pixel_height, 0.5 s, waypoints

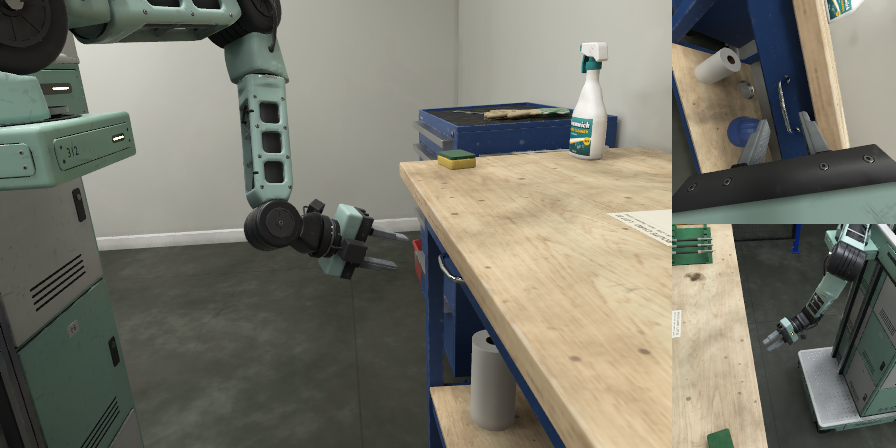R 81 301 768, 87 38 33, 40 -92 0, 42. Camera 395, -2 30 95, 100 7 0

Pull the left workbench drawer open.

R444267050
